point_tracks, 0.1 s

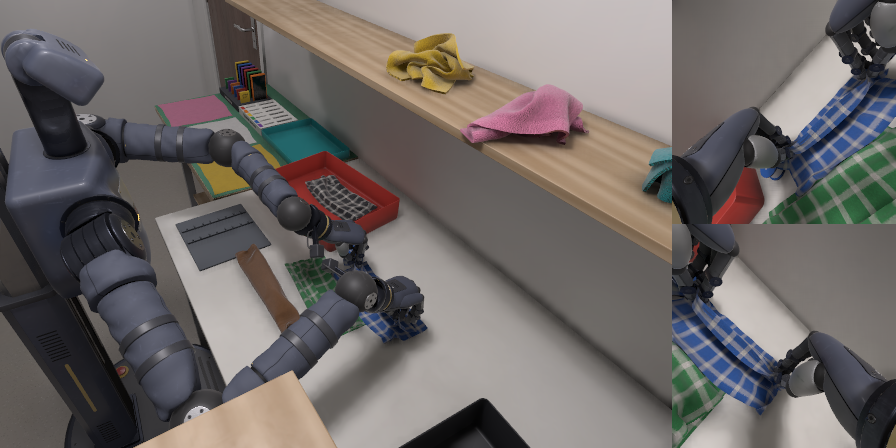R 134 190 938, 16 71 69, 74 -55 39, 0, tips 16 40 124, 22 50 126, 7 47 125, -13 47 122, -27 49 110. L 47 92 1055, 17 70 69, -95 31 -9, 0, tips 14 -41 125, 22 -51 126, 2 -50 125, -12 -47 121, -27 -49 109. Base. Camera 1588, 1 -78 -62
0: (393.4, 276.6, 0.855)
1: (394.2, 314.2, 0.934)
2: (400.6, 308.3, 0.941)
3: (0.016, 0.040, 0.124)
4: (0.022, 0.050, 0.126)
5: (0.007, 0.047, 0.125)
6: (-0.013, 0.047, 0.122)
7: (-0.027, 0.049, 0.110)
10: (347.2, 226.5, 0.972)
11: (350.7, 262.4, 1.054)
12: (358.5, 259.8, 1.055)
13: (0.014, -0.041, 0.125)
14: (0.022, -0.051, 0.126)
15: (0.002, -0.050, 0.125)
16: (-0.012, -0.047, 0.121)
17: (-0.027, -0.049, 0.109)
base: (0.000, 0.000, 0.000)

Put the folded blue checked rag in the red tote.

0: (394.0, 276.8, 0.855)
1: (394.2, 314.4, 0.934)
2: (400.6, 308.6, 0.942)
3: (0.019, 0.073, 0.107)
4: (0.019, 0.031, 0.116)
5: (0.005, 0.038, 0.120)
10: (347.6, 226.9, 0.972)
11: (350.7, 263.1, 1.053)
12: (358.5, 260.5, 1.055)
13: (0.020, -0.080, 0.105)
14: (0.019, -0.029, 0.116)
15: (0.005, -0.040, 0.120)
17: (-0.027, -0.050, 0.109)
